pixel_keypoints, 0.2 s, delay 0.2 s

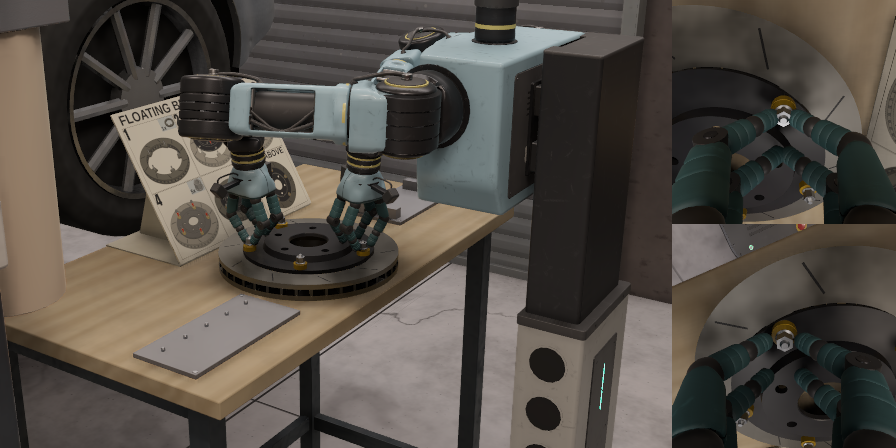R 38 25 1767, -7 91 42, -79 21 -58, 18, tips 19 -17 131, 19 17 131, -19 17 131, -19 -17 131. L -145 16 1785, 6 91 42, -77 -22 60, 6, tips 18 11 130, 19 -12 130, -19 -6 128, -19 4 128. Base. Camera 1546, 0 -94 -35

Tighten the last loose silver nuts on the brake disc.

R524427500526515501510524497t500501500i500500500m500499500r500500500 L414421499421510497424516496t500480489i500530482m500523485r500477485 B500500500
